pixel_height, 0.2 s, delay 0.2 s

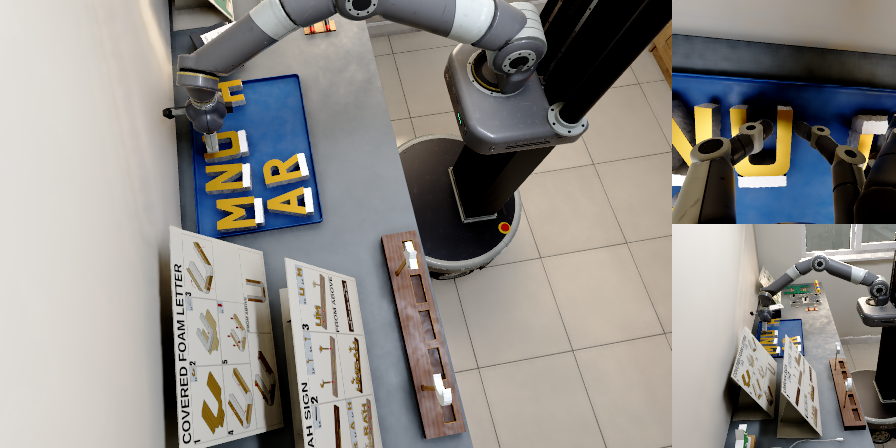R -341 1091 667, -14 99 3, -19 -6 98, 26, tips 0 -26 175, 30 125 156, 0 23 178, -30 125 157. Base. Camera 1125, 0 94 35, 100 0 0

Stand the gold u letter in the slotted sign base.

R211135035500500500487t500506500m500492500r500500500 B500500500
